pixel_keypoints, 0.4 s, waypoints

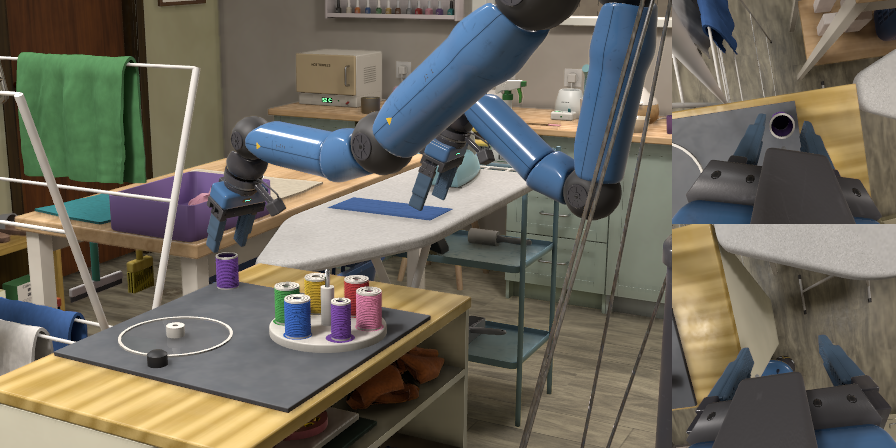R 182 -53 2087, -29 87 40, 51 -22 83, 94. L -201 30 1961, -26 80 53, 76 -17 63, 50. Base. Camera 604, -1 -97 -24

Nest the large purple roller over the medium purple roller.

R611377500 L404465504406539504375549504 B500500500
